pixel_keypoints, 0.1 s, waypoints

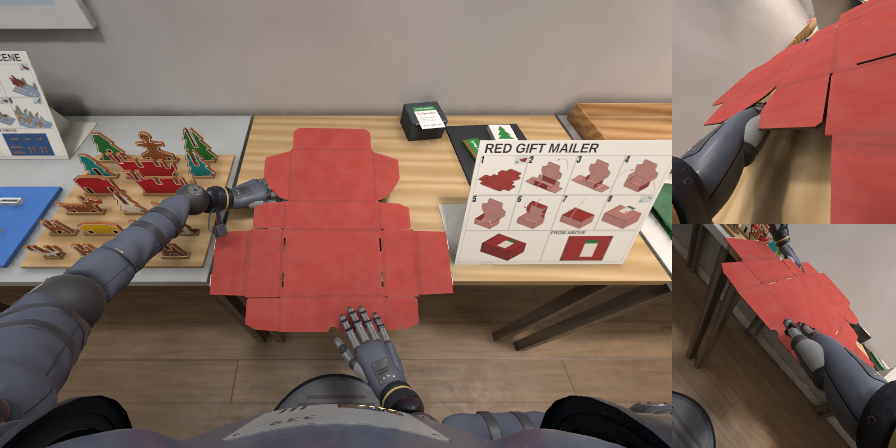R 57 294 618, -8 36 93, -35 -88 31, 29, tips 56 104 74, 27 143 97, 4 152 103, -17 145 97, -40 123 85. L -183 -40 825, 30 34 89, -81 59 5, 28, tips 55 -104 75, 26 -141 101, 5 -153 102, -17 -145 97, -40 -121 88. Base. Head 0 56. Camera 1448, 0 -57 -82

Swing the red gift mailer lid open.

R517650503514676497504638503t500500500i500500500m500501500r500500500l500500499 L412450499430484499442471499t501500500i500499498m500500501r500500500l500499498 B500500500 E503500
